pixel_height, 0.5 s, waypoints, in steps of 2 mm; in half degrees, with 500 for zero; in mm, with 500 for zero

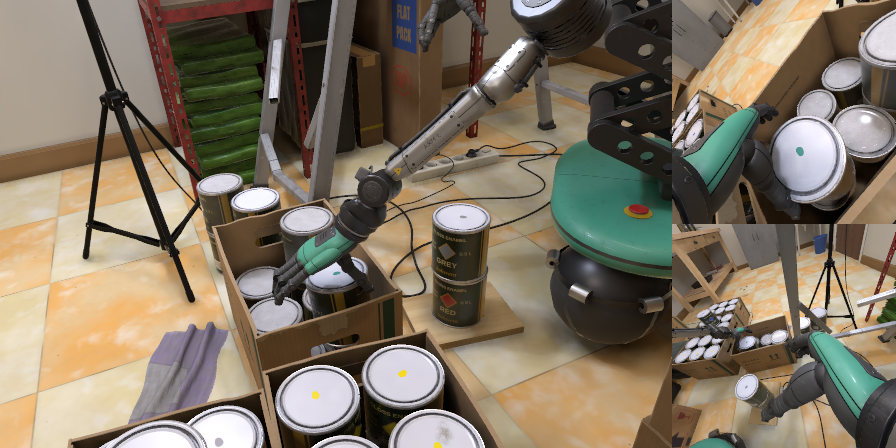R 227 248 1136, 4 65 -76, -100 8 2, 96, tips 15 -12 123, 21 106 124, 4 106 125, -13 107 122, -28 104 102. L -62 560 710, 2 100 0, 100 -2 2, 96, tips 3 28 113, 21 -122 114, 4 -122 115, -13 -123 111, -29 -119 90. Camera 791, -4 52 86, 100 8 0

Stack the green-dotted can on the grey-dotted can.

R453035271500500500500 L318288112501498503500t527501500i500500500m500501500r500501500l500500500
